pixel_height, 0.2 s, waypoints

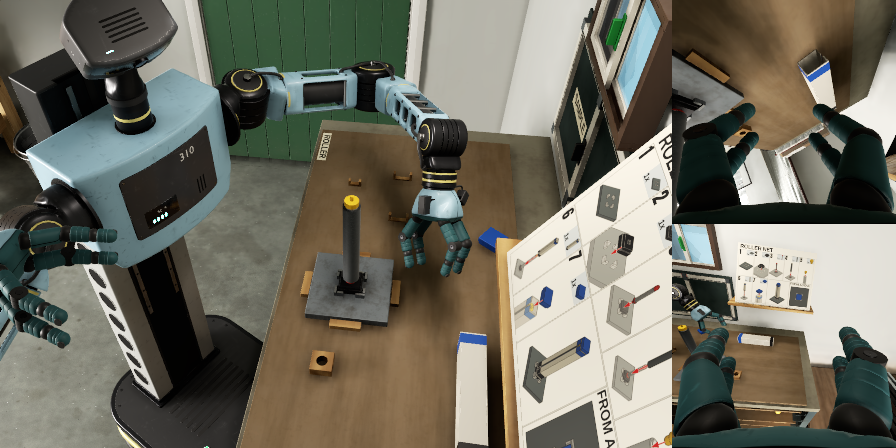R -294 548 446, 97 19 -14, -12 -12 -99, 112, tips 19 -66 131, 19 66 131, -19 66 131, -19 -66 131. L 165 835 721, -5 81 -59, 73 -37 -57, 59, tips 18 38 131, 19 -38 131, -19 -38 131, -19 37 131. Base. Camera 993, -1 71 70, 100 1 0

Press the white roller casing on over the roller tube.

R082283445500500500500 L437268151500494504501t500500500i500500500m500499499r500500500 B500500500
